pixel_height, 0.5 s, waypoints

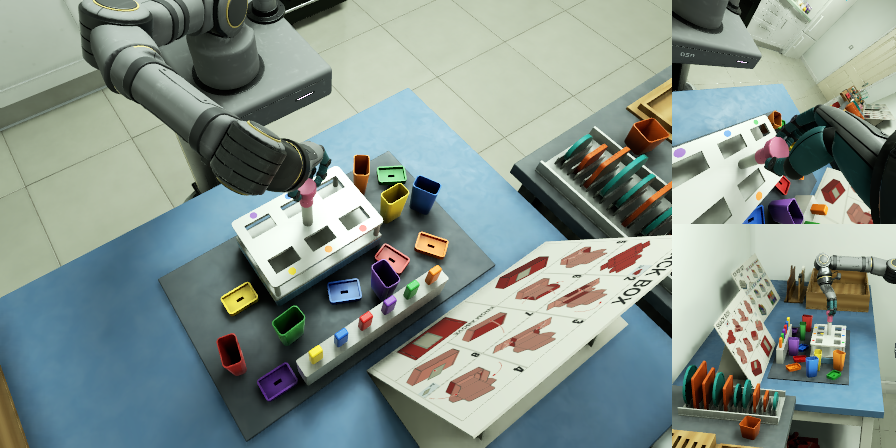R -37 587 403, 0 100 0, 56 0 83, 25, tips 13 20 104, 19 58 105, 3 58 105. Base. Camera 785, 1 87 50, 100 -2 0

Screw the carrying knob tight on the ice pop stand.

R304185199500536500485t503531487i499479493m500489496 B500500500
